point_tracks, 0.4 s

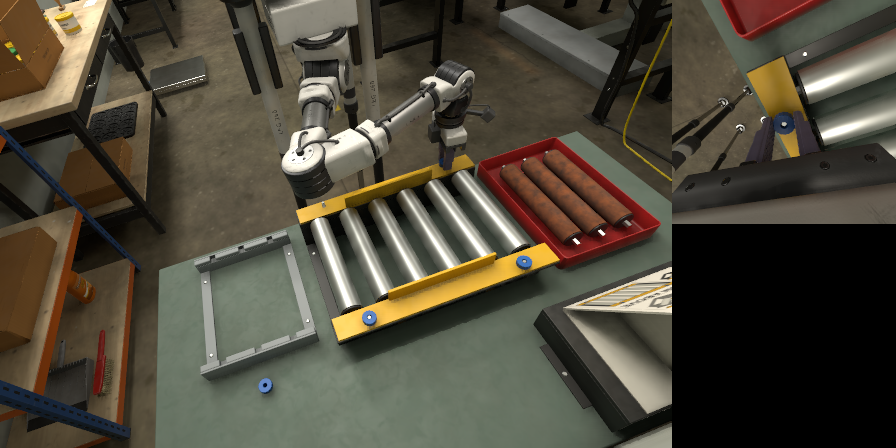R 280 -162 941, 15 63 76, 13 75 -64, 27. Base. Camera 768, -15 -63 -76
0: (448.4, 120.4, 0.850)
1: (441.2, 154.1, 0.956)
2: (447.1, 165.8, 0.926)
base: (0.000, 0.000, 0.000)

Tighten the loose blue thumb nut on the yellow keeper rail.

0: (448.1, 120.5, 0.850)
1: (447.0, 155.8, 0.949)
2: (441.2, 164.1, 0.933)
